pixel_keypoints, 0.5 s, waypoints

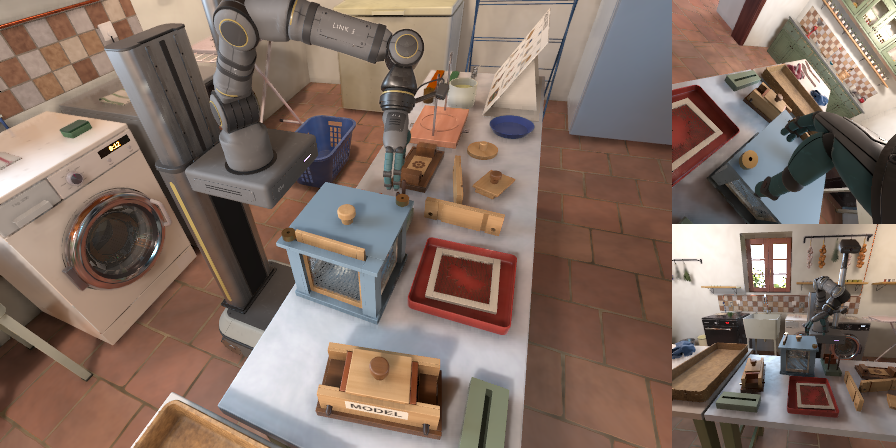R 120 -101 696, 10 74 67, -33 66 -68, 69, tips 12 -2 104, 20 81 105, 6 80 105. Base. Camera 659, -10 -73 -67

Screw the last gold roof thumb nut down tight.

R527303524536373524524410520t500500500i500500500m500500500 B500500500
